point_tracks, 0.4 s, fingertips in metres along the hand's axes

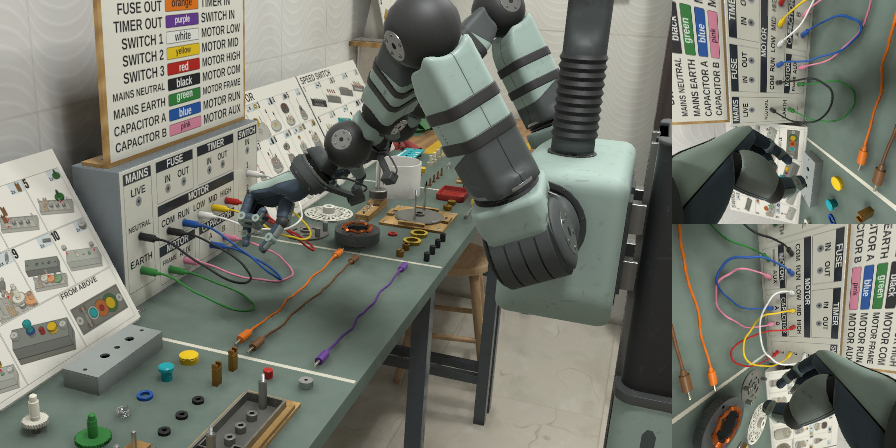R 19 -70 1513, 6 60 80, -98 -11 16, 11, tips 13 23 104, 13 56 106, 5 36 62, -8 34 55. L -121 27 1195, -36 92 -17, 83 23 -51, 10, tips 13 -23 105, 13 -56 106, 5 -37 62, -8 -34 55. Base. Camera 566, 3 -95 -32
0: (341.5, 142.9, 1.417)
1: (352.8, 186.8, 1.511)
2: (336.8, 185.2, 1.515)
3 thumb: (0.013, 0.023, 0.104)
4 index: (0.013, 0.056, 0.106)
5 middle: (0.005, 0.036, 0.062)
6 ring: (-0.008, 0.034, 0.055)
10: (284.0, 168.4, 1.215)
11: (262.3, 243.5, 1.187)
12: (246.6, 238.6, 1.203)
13 thumb: (0.013, -0.023, 0.105)
14 index: (0.013, -0.056, 0.106)
15 middle: (0.005, -0.037, 0.062)
16 ring: (-0.008, -0.034, 0.055)
base: (0.000, 0.000, 0.000)

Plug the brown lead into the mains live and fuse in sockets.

0: (341.6, 194.6, 1.436)
1: (359.7, 234.7, 1.525)
2: (344.5, 232.2, 1.535)
3 thumb: (0.014, 0.023, 0.104)
4 index: (0.012, 0.056, 0.106)
5 middle: (0.005, 0.036, 0.063)
10: (280.2, 232.0, 1.226)
11: (266.0, 308.8, 1.191)
12: (248.4, 304.7, 1.202)
14 index: (0.013, -0.055, 0.106)
15 middle: (0.005, -0.036, 0.061)
